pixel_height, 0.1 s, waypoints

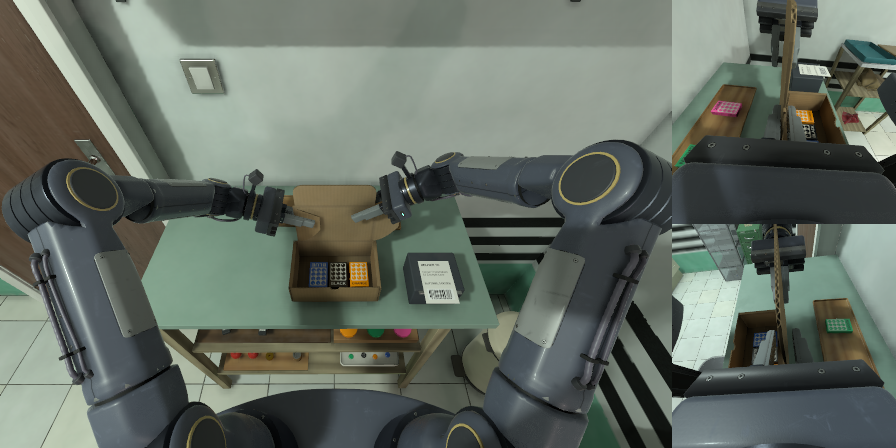R 51 538 486, -85 53 0, 0 0 100, 24. L -64 564 483, 94 34 -2, -2 0 -100, 8. Base. Head 0 50. Camera 725, 0 77 64, 100 0 0

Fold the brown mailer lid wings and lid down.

R356211187500499500506 L309219160500500500492 B500500500 E505497
